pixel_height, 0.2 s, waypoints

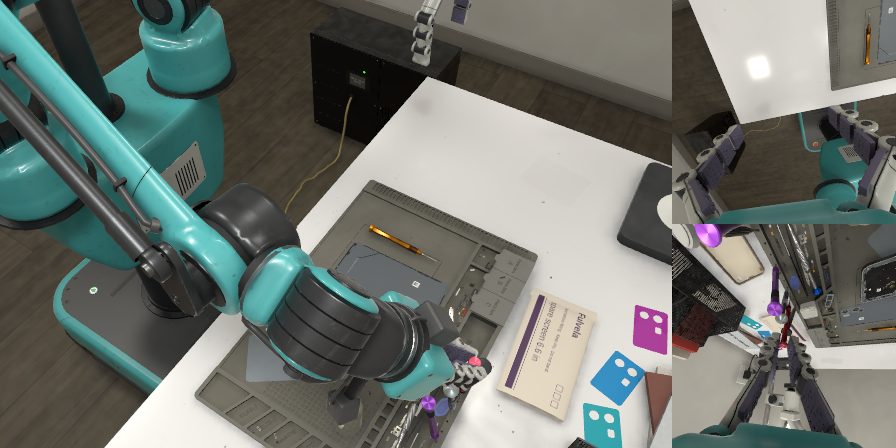R 134 574 262, 57 79 23, -36 -1 93, 13. L 155 503 756, 0 100 0, -54 0 -84, 116. Camera 704, -1 78 62, 100 1 0

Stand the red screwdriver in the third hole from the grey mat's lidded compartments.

R463364129500500500487 L439041201500500500500
